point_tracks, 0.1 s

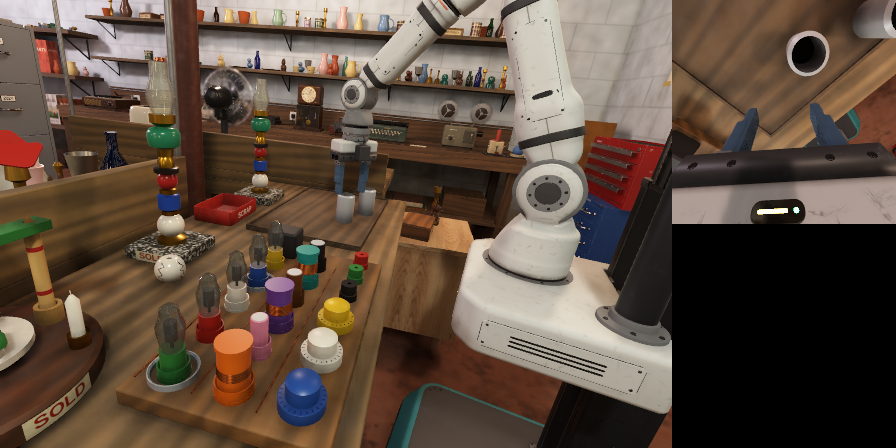R 37 -91 885, -8 94 34, 83 -12 54, 61. Camera 340, 9 -93 -35
0: (354.1, 139.4, 0.844)
1: (336.2, 188.4, 0.863)
2: (362.0, 186.3, 0.907)

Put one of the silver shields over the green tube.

0: (352.4, 138.3, 0.882)
1: (336.3, 185.7, 0.897)
2: (358.3, 182.9, 0.949)
